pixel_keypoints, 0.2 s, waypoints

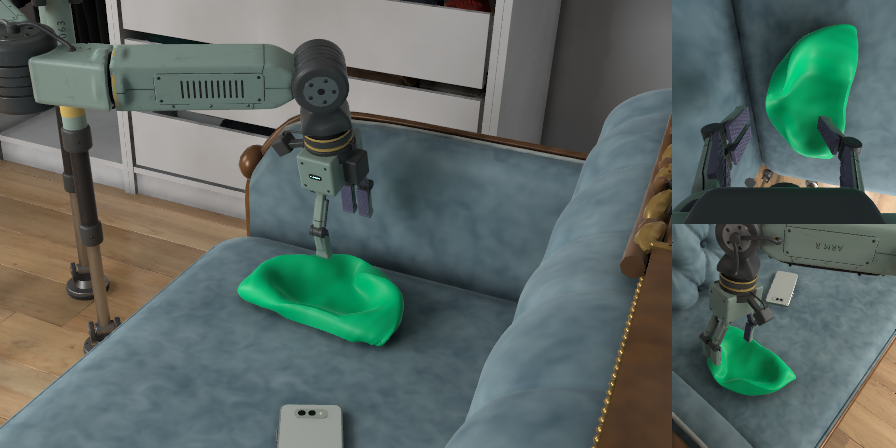R 7 4 1204, 11 74 66, -48 62 -62, 85. Camera 698, 2 -88 -48

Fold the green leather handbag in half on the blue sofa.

R485378468519439480470534460
